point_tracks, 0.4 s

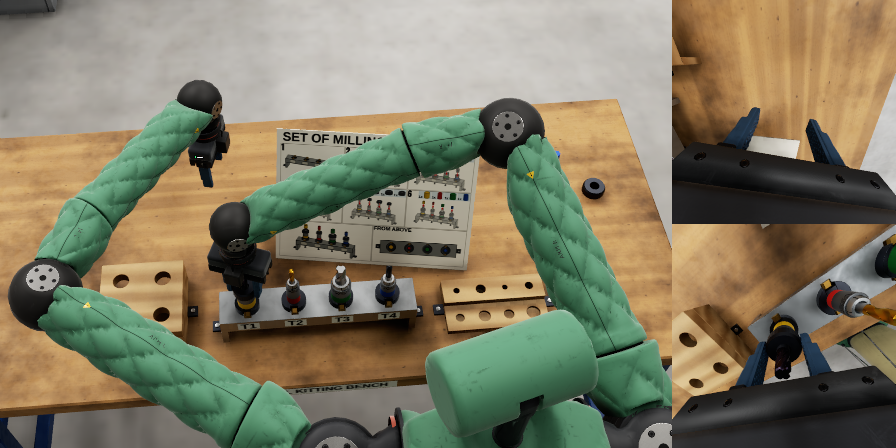R -180 124 1710, 0 57 82, 96 22 -16, 45. L -266 -120 1882, 1 57 82, 18 -81 56, 65. Base. Camera 2426, 0 -57 -82
0: (237.7, 253.0, 1.612)
1: (227.8, 282.4, 1.716)
2: (259.2, 290.2, 1.705)
10: (204.4, 130.9, 1.784)
11: (216.6, 152.4, 1.906)
12: (206.4, 182.9, 1.858)
base: (0.000, 0.000, 0.000)

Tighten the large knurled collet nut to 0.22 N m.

0: (237.3, 252.9, 1.611)
1: (231.4, 280.3, 1.718)
2: (255.0, 292.3, 1.702)
10: (204.5, 130.9, 1.784)
11: (216.6, 152.4, 1.906)
12: (206.4, 182.9, 1.859)
